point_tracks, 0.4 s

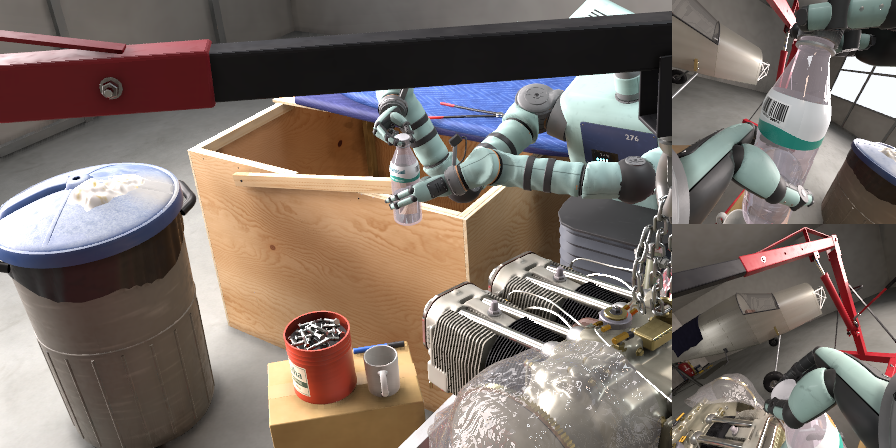R 142 -169 1733, 52 62 -58, -85 34 -40, 7, tips 14 22 103, 14 47 103, 5 38 48. L 142 -63 1827, -59 15 79, 68 -42 59, 52, tips 14 -6 106, 16 -74 107, 4 -68 105. Camera 1873, -13 -87 -48
0: (371.7, 110.0, 1.803)
1: (408.8, 139.5, 1.739)
2: (398.2, 143.5, 1.728)
3: (0.014, 0.022, 0.103)
4: (0.014, 0.047, 0.103)
5: (0.005, 0.038, 0.048)
10: (437.7, 184.1, 1.732)
11: (410.3, 187.6, 1.848)
12: (389.2, 201.0, 1.806)
13: (0.014, -0.006, 0.106)
14: (0.016, -0.074, 0.107)
15: (0.004, -0.068, 0.105)

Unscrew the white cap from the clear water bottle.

0: (362.5, 114.6, 1.786)
1: (409.1, 138.9, 1.740)
2: (403.1, 142.5, 1.727)
3: (0.018, 0.069, 0.071)
4: (0.022, 0.010, 0.074)
5: (0.005, 0.038, 0.053)
10: (432.3, 186.9, 1.724)
11: (411.1, 189.3, 1.842)
12: (391.7, 198.3, 1.817)
13: (0.010, -0.028, 0.104)
14: (0.017, -0.065, 0.107)
15: (0.004, -0.057, 0.103)
